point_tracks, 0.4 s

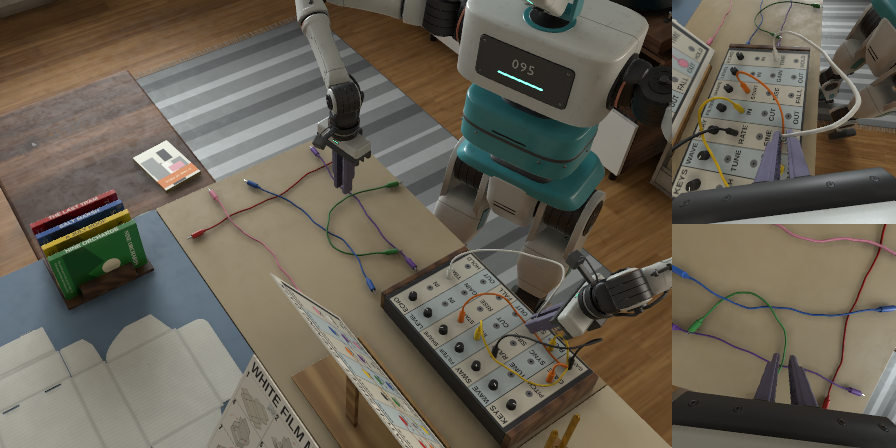R 17 -93 1779, 0 67 74, -69 -54 48, 17. L 397 197 1488, -38 33 86, 65 -57 50, 11. Base. Camera 1325, 0 -67 -75
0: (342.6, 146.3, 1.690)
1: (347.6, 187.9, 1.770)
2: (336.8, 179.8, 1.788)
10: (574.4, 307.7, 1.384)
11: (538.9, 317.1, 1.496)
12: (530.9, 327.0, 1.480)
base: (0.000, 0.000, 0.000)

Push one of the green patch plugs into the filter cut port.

0: (342.6, 146.5, 1.690)
1: (347.6, 188.1, 1.770)
2: (336.8, 180.1, 1.788)
10: (573.5, 309.5, 1.389)
11: (536.9, 320.5, 1.497)
12: (531.7, 326.9, 1.487)
